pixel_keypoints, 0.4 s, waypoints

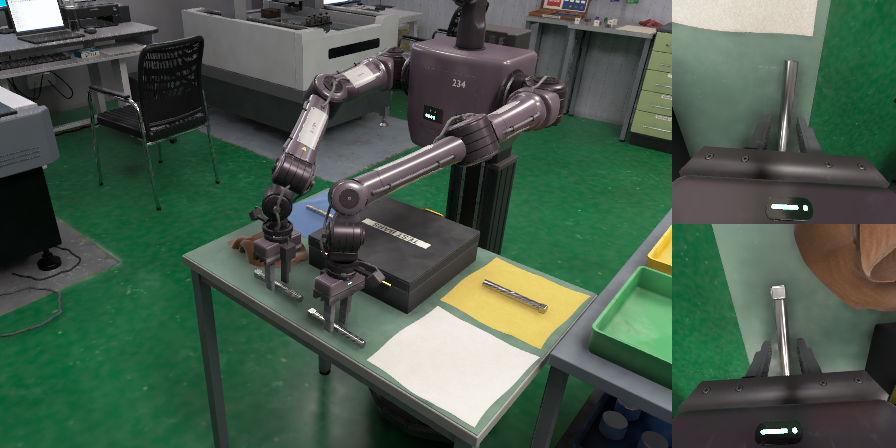R -139 137 1354, -4 89 45, 68 -31 67, 36. L 1 210 1220, -8 91 41, -68 25 -69, 36. Base. Camera 797, 1 -88 -48

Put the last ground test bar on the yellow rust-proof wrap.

R440523502432595502449582502 L504577503 B500500500
